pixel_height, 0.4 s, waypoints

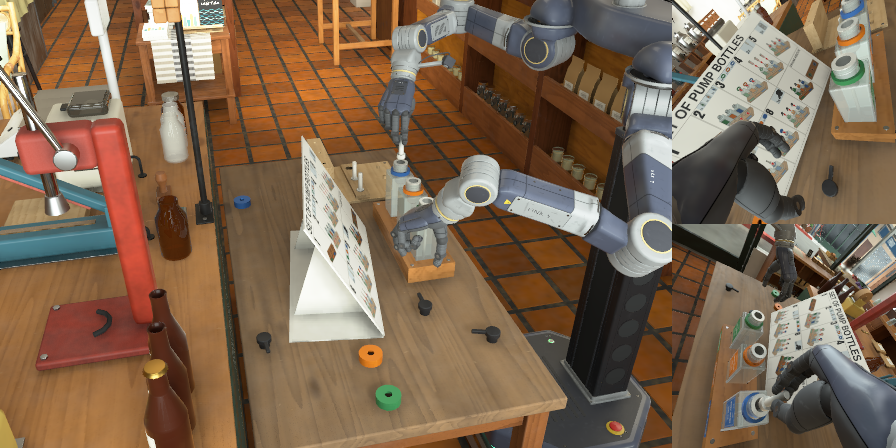R 147 628 1424, 0 100 0, -31 0 -95, 4, tips 15 35 123, 23 53 125, 6 54 125, -10 43 56, -22 41 51. L 156 716 1055, 0 100 1, 79 0 -62, 57, tips 15 -11 124, 24 -83 126, 7 -83 126, -10 -40 66, -21 -39 60. Base. Camera 861, -1 52 85, 100 2 0

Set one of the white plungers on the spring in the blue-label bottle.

R401138231500501500496t500507498i499496499m501496498r500500500l500500500 L420253145500500499501t500501500i500500500r500500499l499500500 B500500500
